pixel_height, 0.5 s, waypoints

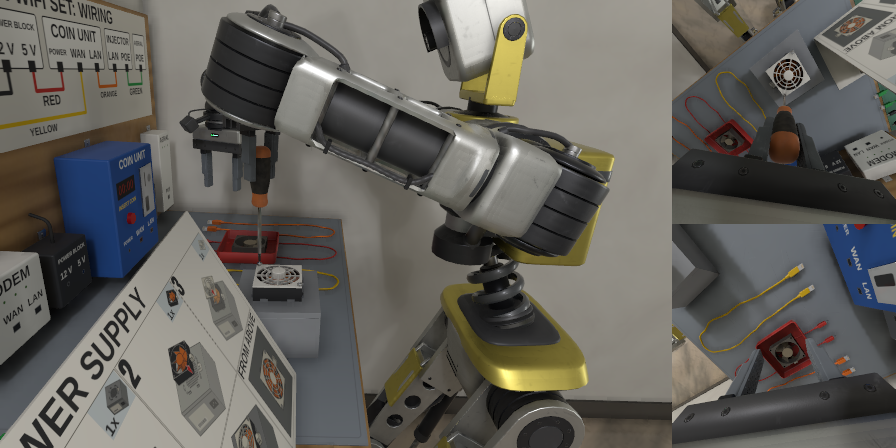R -234 244 902, 0 100 0, -95 0 31, 60. L -116 163 686, -2 100 1, -69 -1 -73, 29. Base. Camera 447, 2 34 94, 100 -6 0

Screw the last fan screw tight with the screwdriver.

R222182203500500500500 L258171285501364500471 B500500500
